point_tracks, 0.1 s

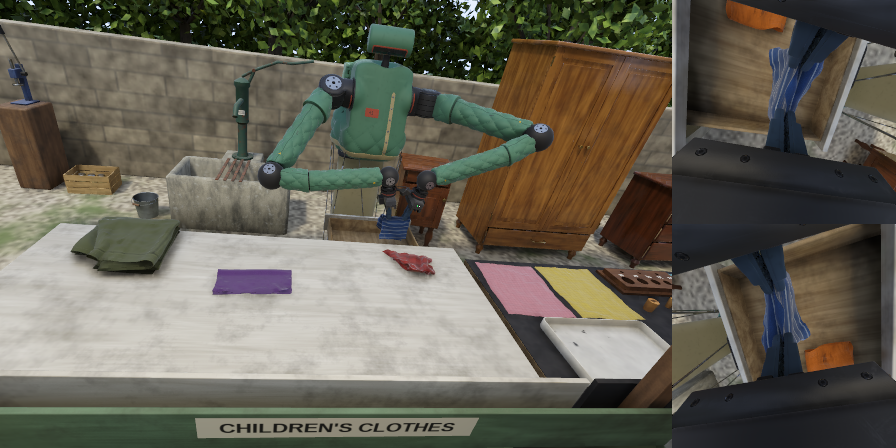R 245 -39 1589, 10 78 62, 7 61 -79, 3. L 320 -32 1597, -36 75 56, -7 -61 79, 3. Base. Camera 1565, 12 -87 -48
0: (387.6, 193.0, 1.514)
1: (387.2, 213.1, 1.598)
2: (388.1, 216.0, 1.579)
10: (416.0, 195.8, 1.531)
11: (402.9, 214.7, 1.606)
12: (404.0, 217.7, 1.588)
base: (0.000, 0.000, 0.000)

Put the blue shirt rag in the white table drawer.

0: (386.6, 192.8, 1.533)
1: (385.9, 211.2, 1.623)
2: (386.7, 214.6, 1.605)
10: (415.1, 195.3, 1.550)
11: (401.9, 212.9, 1.631)
12: (402.8, 215.6, 1.617)
